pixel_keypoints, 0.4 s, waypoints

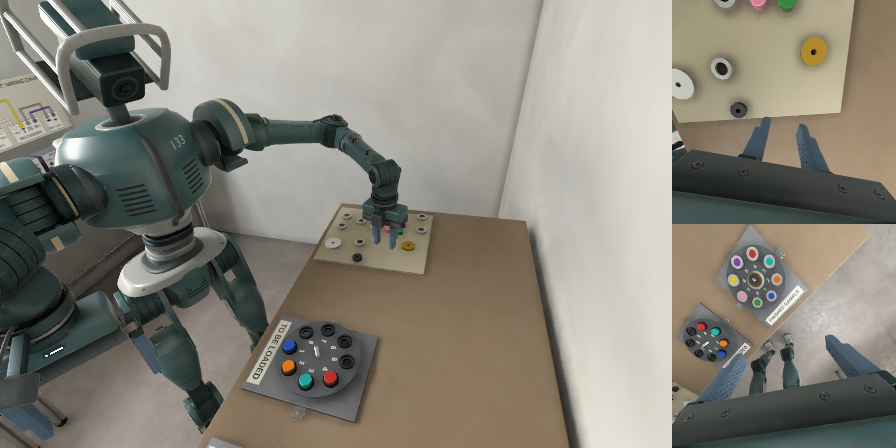R -283 203 417, 9 82 57, -78 41 -47, 110. L 136 49 955, 9 82 56, 82 26 -51, 37. Base. Camera 1542, -9 -82 -56

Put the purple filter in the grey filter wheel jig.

R211653500 L561435621570489615553483612 B500500500
